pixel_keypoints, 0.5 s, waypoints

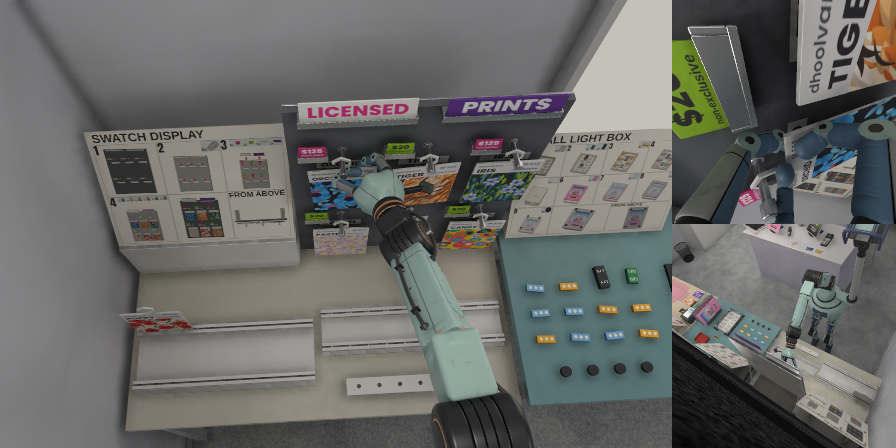R 51 -126 1114, -27 -66 70, -47 73 50, 19, tips 0 13 131, 17 10 108, -16 11 107. Base. Camera 1425, 0 -41 -91

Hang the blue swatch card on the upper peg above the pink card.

R545460503531391501519417504t500504497i500500500m500499501 B500500500
